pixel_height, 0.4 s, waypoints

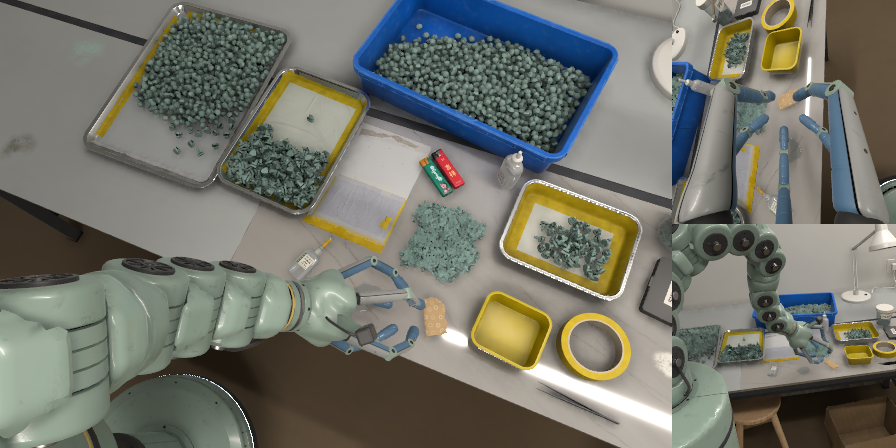R 37 714 150, 67 73 11, -72 68 -12, 49, tips 0 -31 191, 30 -10 191, 18 25 191, -18 25 192, -29 -10 192. Camera 808, -8 92 38, 100 8 0

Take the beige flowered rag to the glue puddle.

R429309065t500500500i500500500m500500500r500500500l500500500
